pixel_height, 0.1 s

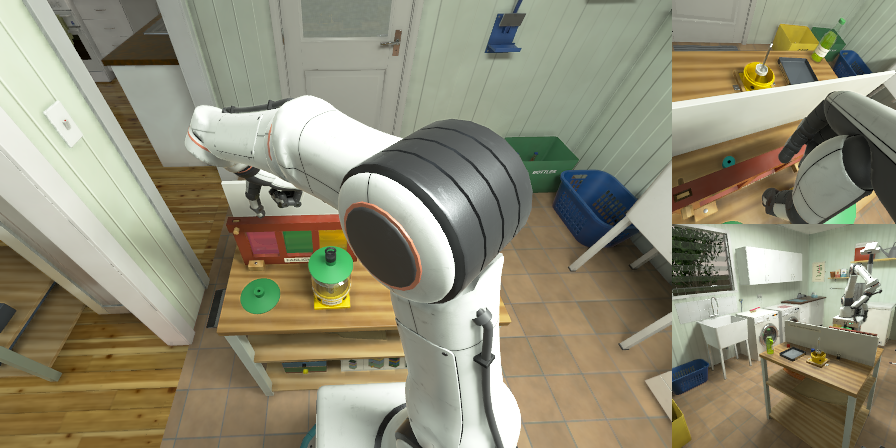R -164 543 548, -19 98 0, 72 14 68, 22, tips 21 36 177, 21 97 178, 9 62 105, -14 57 94, -30 56 85. Base. Camera 827, 0 74 67, 100 0 0

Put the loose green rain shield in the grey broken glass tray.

R259220283508510498501t500500500i500500500m500500500r500500500l500500500
